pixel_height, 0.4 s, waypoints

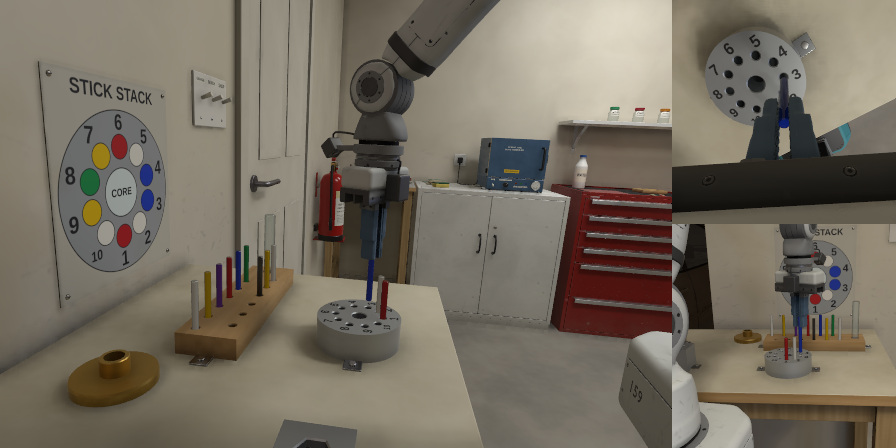R 60 153 579, 0 100 0, 59 0 81, 8. Camera 283, 1 20 98, 100 -5 0

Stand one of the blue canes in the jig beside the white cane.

R370263108500500501492
